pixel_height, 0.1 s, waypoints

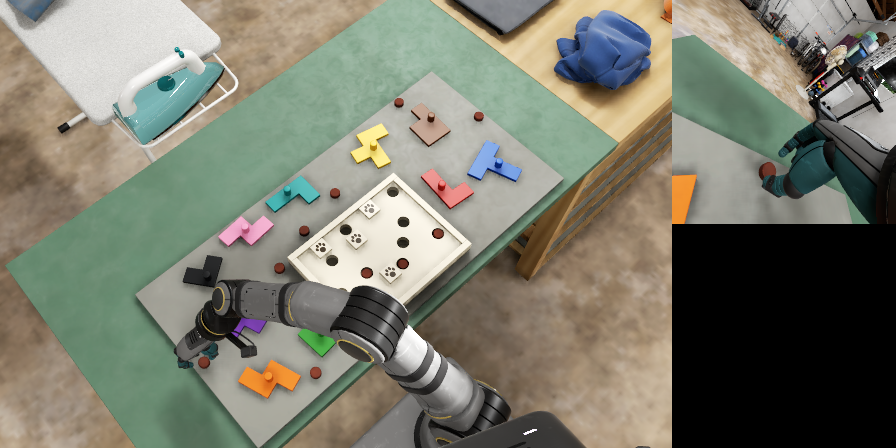R -297 1281 380, 0 100 0, -93 0 -36, 18, tips 13 18 105, 13 61 105, 5 36 62. Base. Camera 1323, -3 89 46, 100 3 0

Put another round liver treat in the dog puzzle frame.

R200359042500500500501t500500500i500500500m500500500 B500501500
